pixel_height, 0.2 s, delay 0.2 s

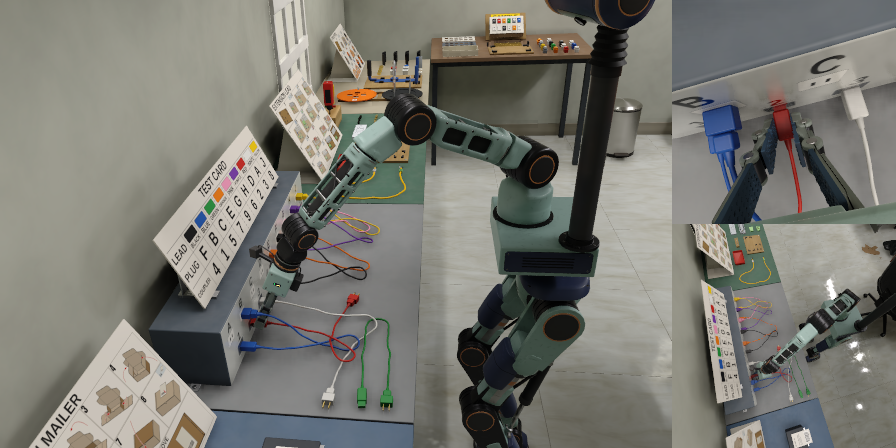R -247 911 1179, -43 90 6, 15 0 99, 20. Base. Camera 968, -3 48 87, 100 7 0

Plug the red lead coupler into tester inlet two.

R258316057500500501480 B500500500
